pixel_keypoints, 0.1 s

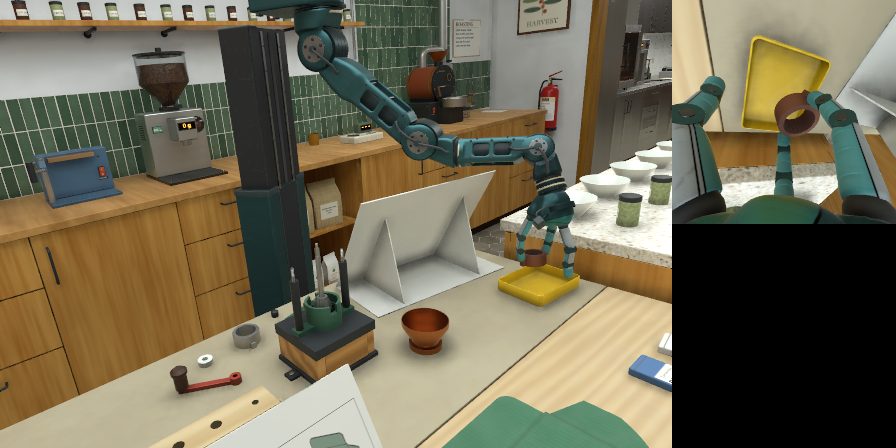R 483 70 1040, 2 88 47, -35 -43 83, 91, tips 0 -81 152, 36 21 161, -33 19 161. Base. Camera 1334, -8 -94 -32

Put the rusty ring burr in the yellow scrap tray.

R713476500718560506688530495t500501500i486492498m513493498 B500500500
